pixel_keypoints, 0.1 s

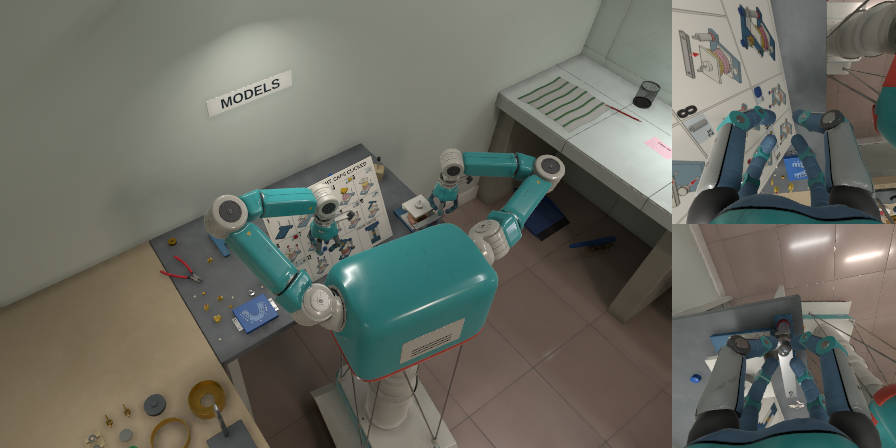R 361 -52 1846, 0 65 76, -35 72 -60, 24, tips 0 -19 123, 19 0 123, 0 19 123, -19 0 123. L -37 69 1671, -2 64 77, 94 28 -21, 30, tips 0 22 123, 21 0 123, 0 -21 123, -21 0 123. Base. Camera 1474, 2 -64 -77

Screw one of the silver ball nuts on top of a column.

R609440501602471500605482502t500500500i500500500m500500500r500500500 L487495500t500500500i500500500m500500500r500500500 B500500500
